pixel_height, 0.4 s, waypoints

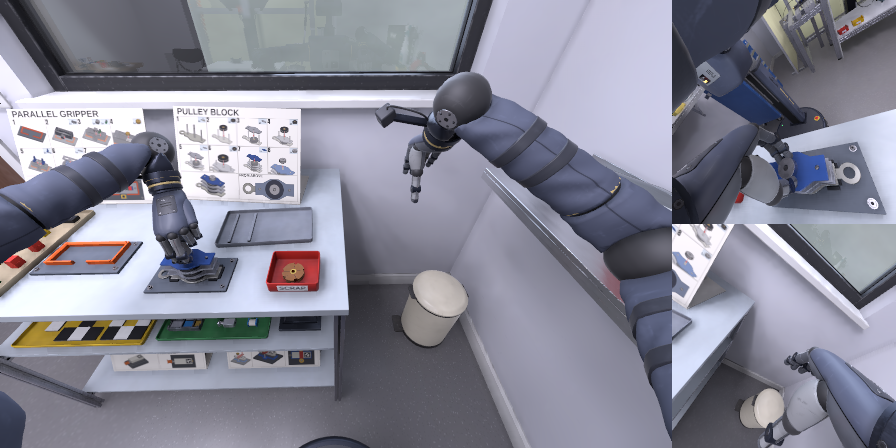R 172 290 470, 0 100 0, 11 0 99, 96, tips 15 -12 123, 21 106 124, 4 106 125, -13 107 122, -28 104 102. L -342 405 360, 0 100 0, -41 0 91, 23, tips 15 -27 124, 24 -65 125, 6 -65 125, -10 -42 56, -22 -41 51. Base. Camera 492, 0 66 75, 100 0 0

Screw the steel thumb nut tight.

R411181203 L183251088500492500499t500501500i500499500m500499500r500500500l500500500 B500500500
